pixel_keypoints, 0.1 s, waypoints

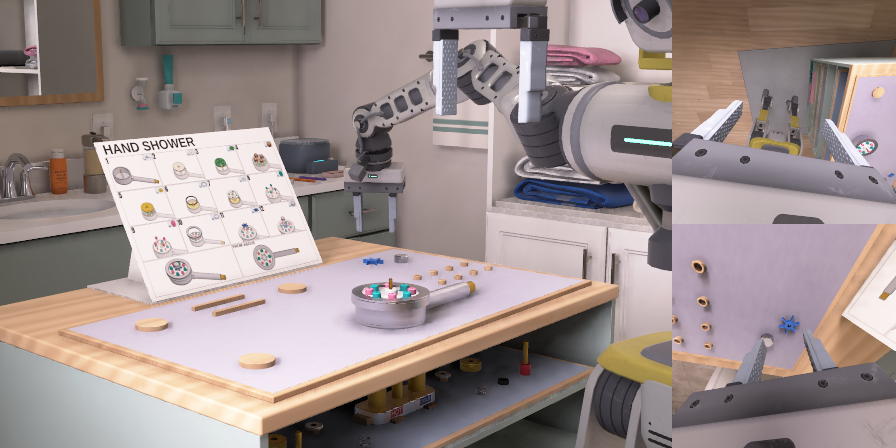R 77 1 1986, 4 93 36, -98 -3 18, 52. L 144 -113 995, 0 98 18, -54 -15 83, 110. Base. Camera 442, 0 -98 -18

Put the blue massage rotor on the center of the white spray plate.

R535437514555524515520523515 L651138500 B500500500
